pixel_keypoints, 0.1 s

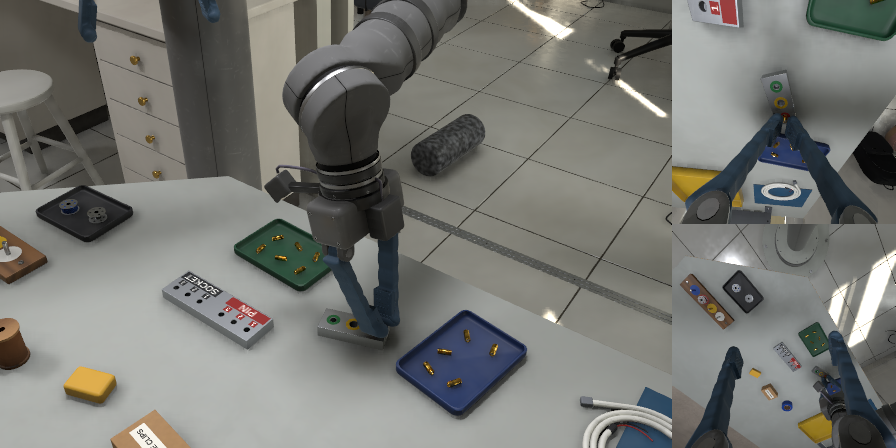R -210 -232 744, 0 81 59, 90 -26 35, 124. L 47 104 718, 19 87 45, 64 -45 62, 5. Camera 1340, 0 -81 -59

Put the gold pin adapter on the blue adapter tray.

L524486491551619494534642489
